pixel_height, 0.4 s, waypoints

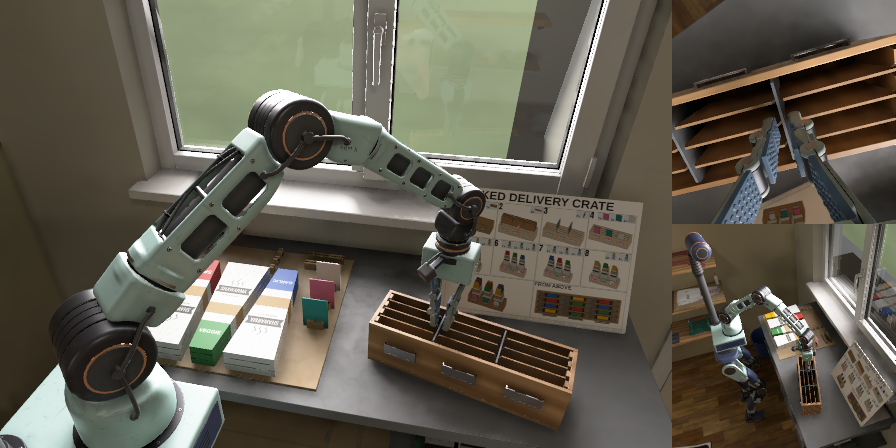R 210 718 743, 0 100 0, -89 0 46, 14. Base. Camera 846, 0 55 84, 100 1 0

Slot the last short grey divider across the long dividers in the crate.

R437301163500509500501 B500500500
